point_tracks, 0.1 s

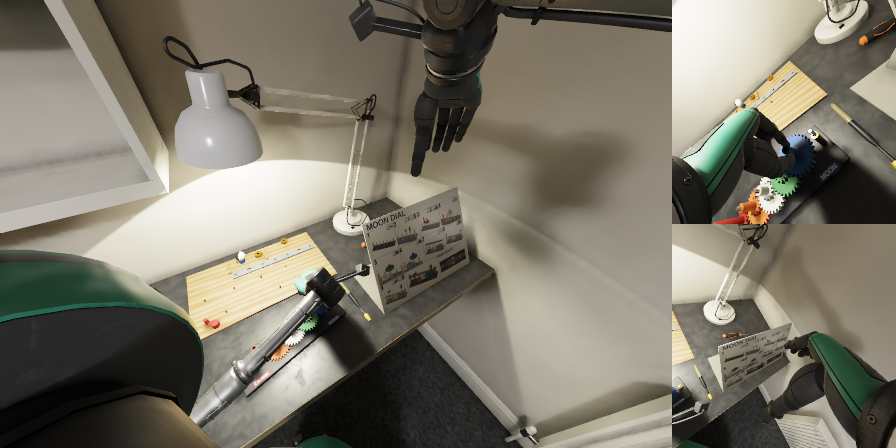R 149 -116 379, 2 78 62, 47 -55 69, 96, tips 15 -12 123, 21 106 124, 4 106 125, -13 107 122, -28 104 102. L -51 211 648, 2 77 64, 45 57 -69, 3, tips 15 -33 124, 16 -57 125, 7 -45 63, -10 -43 56, -22 -42 51. Base. Camera 671, -2 -78 -62
0: (443.1, 68.3, 0.304)
1: (415.5, 167.5, 0.339)
2: (429.5, 143.7, 0.419)
3: (0.015, -0.012, 0.123)
4: (0.021, 0.106, 0.124)
5: (0.004, 0.106, 0.125)
6: (-0.013, 0.107, 0.122)
7: (-0.028, 0.104, 0.102)
10: (314.3, 269.9, 0.571)
11: (319.0, 299.3, 0.640)
12: (315.9, 293.1, 0.655)
13: (0.015, -0.033, 0.124)
14: (0.016, -0.057, 0.125)
15: (0.007, -0.045, 0.063)
16: (-0.010, -0.043, 0.056)
17: (-0.022, -0.042, 0.051)
base: (0.000, 0.000, 0.000)

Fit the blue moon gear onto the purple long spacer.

0: (443.0, 68.3, 0.304)
1: (415.5, 167.5, 0.339)
2: (429.4, 143.7, 0.419)
10: (314.3, 270.4, 0.571)
11: (318.8, 299.3, 0.641)
12: (316.1, 293.9, 0.655)
13: (0.017, -0.046, 0.120)
14: (0.018, -0.045, 0.121)
16: (-0.011, -0.043, 0.056)
17: (-0.022, -0.042, 0.050)
